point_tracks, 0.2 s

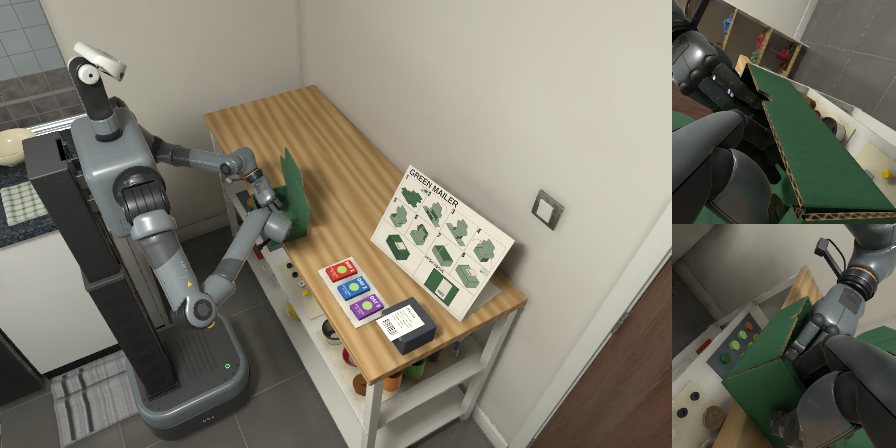R -178 35 1669, 28 46 84, -44 -72 54, 5, tips 17 40 121, 25 62 124, 6 61 124, -14 43 57. L -222 -48 1779, 42 54 73, -37 -64 68, 32, tips 16 -23 123, 26 -73 125, 6 -71 124, -13 -40 67. Base. Camera 2113, 0 -70 -71
0: (269.0, 216.9, 1.567)
1: (284.3, 236.0, 1.662)
2: (281.5, 230.7, 1.675)
3: (0.017, 0.040, 0.121)
4: (0.025, 0.062, 0.124)
5: (0.006, 0.061, 0.124)
6: (-0.014, 0.043, 0.057)
10: (256.4, 190.5, 1.691)
11: (272.0, 205.4, 1.797)
12: (276.1, 214.3, 1.761)
13: (0.016, -0.023, 0.123)
14: (0.026, -0.073, 0.125)
15: (0.006, -0.071, 0.124)
16: (-0.013, -0.040, 0.067)
base: (0.000, 0.000, 0.000)

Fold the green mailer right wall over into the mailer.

0: (270.8, 216.9, 1.579)
1: (285.3, 237.4, 1.671)
2: (283.1, 233.1, 1.683)
3: (0.017, 0.045, 0.120)
4: (0.025, 0.059, 0.123)
5: (0.006, 0.056, 0.122)
6: (-0.014, 0.043, 0.056)
10: (256.7, 192.8, 1.700)
11: (271.6, 207.3, 1.807)
12: (275.5, 216.3, 1.773)
14: (0.026, -0.070, 0.125)
15: (0.006, -0.070, 0.124)
base: (0.000, 0.000, 0.001)
